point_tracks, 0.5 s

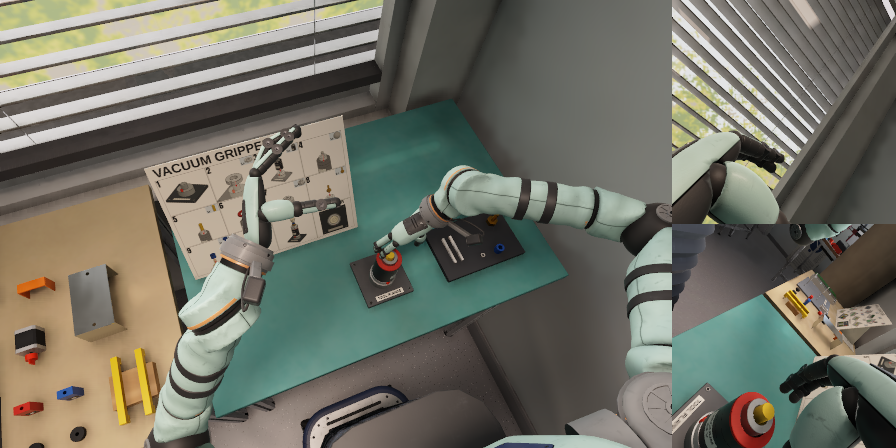R 133 50 854, -5 41 91, -95 26 -17, 69, tips 13 -1 104, 18 80 106, 3 80 105. L -28 -68 494, 87 -48 14, 49 87 -6, 81, tips 13 10 103, 18 -89 104, 3 -89 105. Base. Camera 953, 4 -44 -90
0: (411.1, 223.4, 0.745)
1: (418.1, 241.4, 0.862)
2: (378.8, 252.9, 0.847)
3: (0.013, -0.001, 0.104)
4: (0.018, 0.080, 0.106)
5: (0.003, 0.080, 0.105)
10: (222.1, 214.2, 0.477)
11: (332.2, 203.2, 0.492)
12: (291.8, 131.5, 0.497)
13: (0.013, 0.010, 0.103)
14: (0.018, -0.089, 0.104)
15: (0.003, -0.089, 0.105)
base: (0.000, 0.000, 0.000)

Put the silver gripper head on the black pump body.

0: (451.2, 194.7, 0.792)
1: (454.8, 222.1, 0.902)
2: (414.2, 220.0, 0.899)
10: (223.5, 214.2, 0.477)
11: (333.7, 203.2, 0.491)
12: (293.2, 131.5, 0.497)
